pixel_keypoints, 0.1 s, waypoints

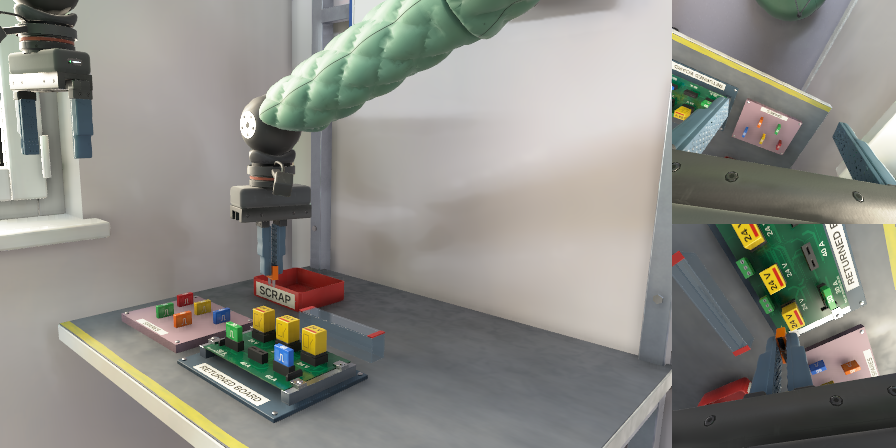R -97 63 812, -2 99 17, -86 7 -51, 8. L -372 -102 716, -2 98 17, -85 -11 52, 110. Camera 342, 1 -98 -18

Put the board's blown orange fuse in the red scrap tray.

R445439588451547582440548591 L213243498193382499249386498
